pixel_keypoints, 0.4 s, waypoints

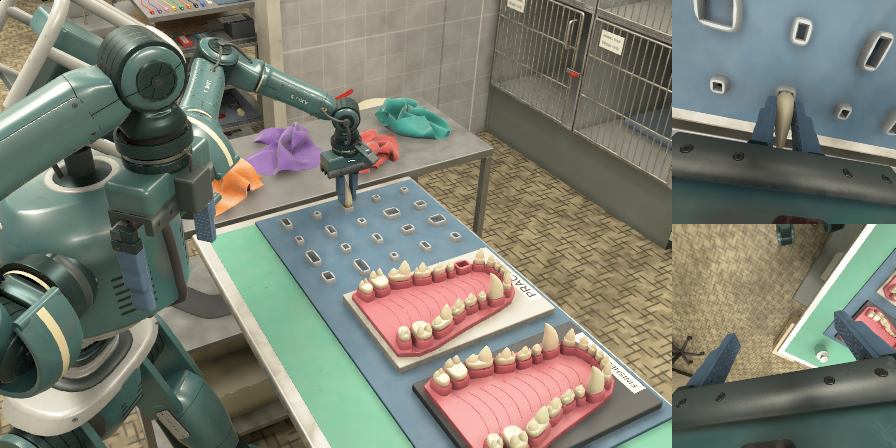R -163 39 712, 1 82 57, 35 -53 77, 110. L 26 -65 1626, 2 82 57, -90 27 -35, 18. Base. Camera 910, -1 -82 -57

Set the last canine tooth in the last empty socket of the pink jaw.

R323402500 L515358469512431472519427469 B500500500
